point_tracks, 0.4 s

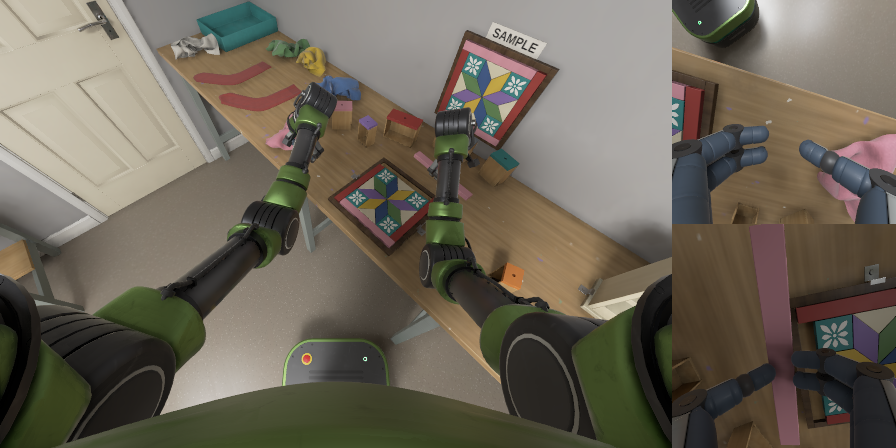R 345 -165 839, 1 50 86, -81 51 -29, 15, tips 0 -17 129, 12 16 130, -12 16 130. L -104 -231 865, 0 50 87, -81 -51 29, 29, tips 0 23 129, 12 -23 131, -12 -23 131. Base. Head 0 60. Camera 746, 0 -50 -87
0: (454.9, 144.6, 0.736)
1: (444.0, 170.3, 0.844)
2: (436.6, 175.2, 0.834)
3: (0.000, -0.017, 0.129)
4: (0.012, 0.016, 0.130)
5: (-0.012, 0.016, 0.130)
10: (300.3, 124.9, 0.761)
11: (298.7, 151.4, 0.872)
12: (310.0, 157.7, 0.857)
13: (0.000, 0.023, 0.129)
14: (0.012, -0.023, 0.131)
15: (-0.012, -0.023, 0.131)
base: (0.000, 0.000, 0.000)
head: (0.000, 1.046)

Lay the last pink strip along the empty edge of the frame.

0: (455.5, 144.9, 0.732)
1: (443.0, 171.6, 0.839)
2: (438.7, 174.5, 0.833)
3: (0.000, -0.011, 0.126)
4: (0.012, 0.011, 0.128)
5: (-0.012, 0.010, 0.128)
10: (300.3, 125.2, 0.757)
11: (298.7, 151.6, 0.868)
12: (310.1, 158.0, 0.854)
13: (0.000, 0.023, 0.130)
base: (0.018, 0.021, 0.103)
head: (0.003, 1.046)
